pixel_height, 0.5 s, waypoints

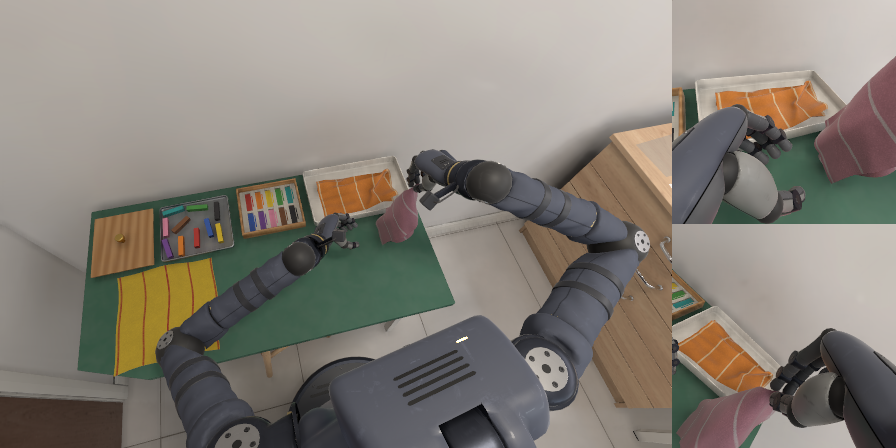R 207 661 462, -7 99 15, -44 -17 88, 0, tips 15 39 124, 21 54 125, 4 55 125, -13 49 121, -27 51 109. L 76 832 416, 70 71 10, 14 0 -99, 40, tips 15 -20 124, 21 -74 125, 4 -74 125, -13 -74 122, -28 -76 109. Base. Camera 924, 3 88 47, 100 -3 0

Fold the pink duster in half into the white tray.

R415181275500491501499t500501499i500500500m500500500r500501500l500501500 L353234092500500500501t500500500i500501500m500500500r500501500l500500500 B500500500
